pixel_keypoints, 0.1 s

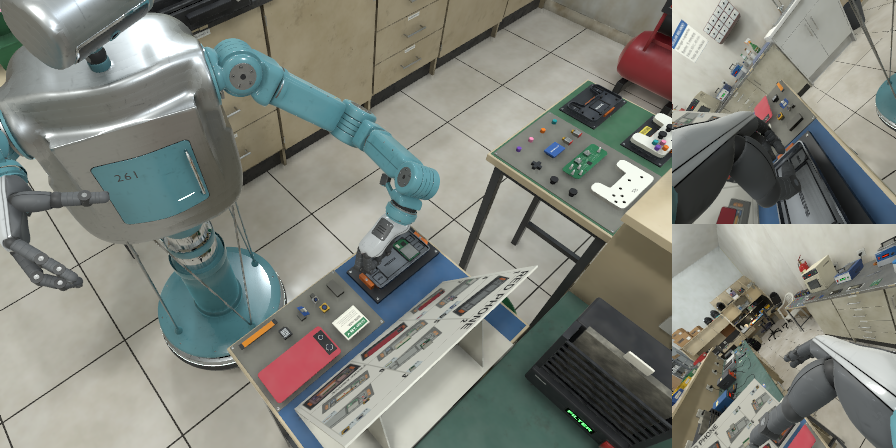R -332 16 617, 97 19 11, -13 90 -41, 96, tips 15 -12 123, 21 106 124, 4 106 125. L 85 93 1033, 6 67 74, 73 -54 43, 8, tips 18 -31 106, 18 -63 108, 7 -43 74. Base. Camera 930, -2 -59 -81

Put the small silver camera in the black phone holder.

R156491500 L528528481524567490518576493t500500500i500499500m500500500
